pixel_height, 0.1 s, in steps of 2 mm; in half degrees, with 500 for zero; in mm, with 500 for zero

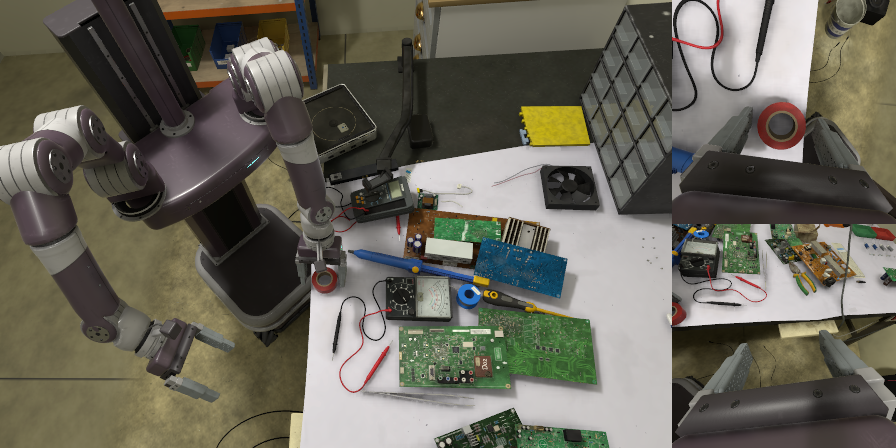R -305 865 197, 73 63 -26, -7 -30 -95, 94. L -124 1007 438, -4 94 -33, -99 0 10, 84. Camera 1777, -8 86 50, 100 9 0

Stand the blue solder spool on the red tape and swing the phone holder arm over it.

R218369456 L322278385500500500460
